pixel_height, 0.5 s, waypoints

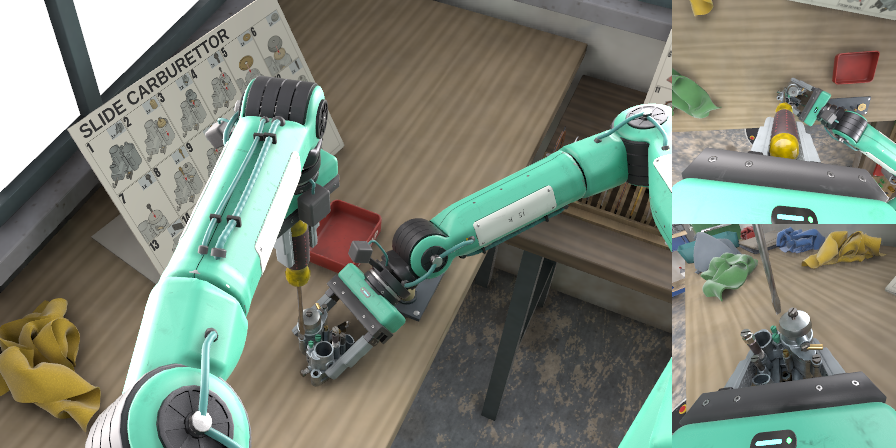R -33 1033 647, -72 46 -51, -58 1 82, 75. L -53 788 639, 2 100 -2, 65 0 76, 31. Base. Camera 1053, -1 76 65, 100 1 0

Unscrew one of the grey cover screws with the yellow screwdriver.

R317348020500500500490 L293245262500613500469 B500500500
